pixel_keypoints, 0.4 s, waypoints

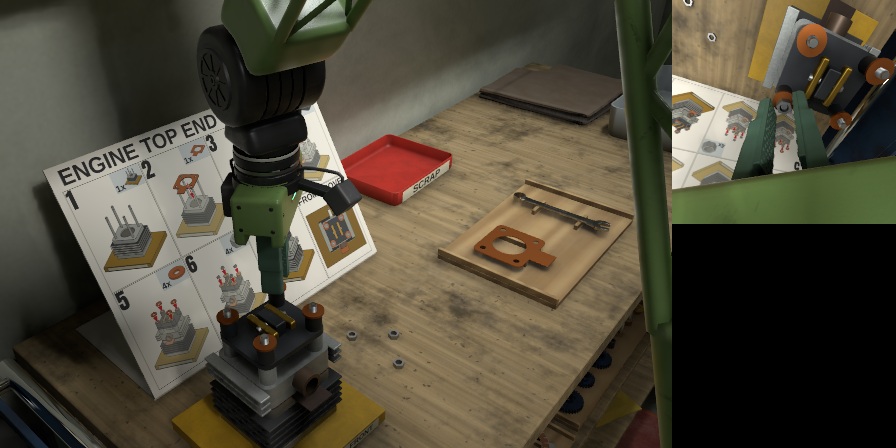R -65 66 716, 1 84 54, -14 53 -83, 19. Base. Camera 614, -1 -84 -54

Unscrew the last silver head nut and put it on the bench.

R433446500441581489438598512 B500500500
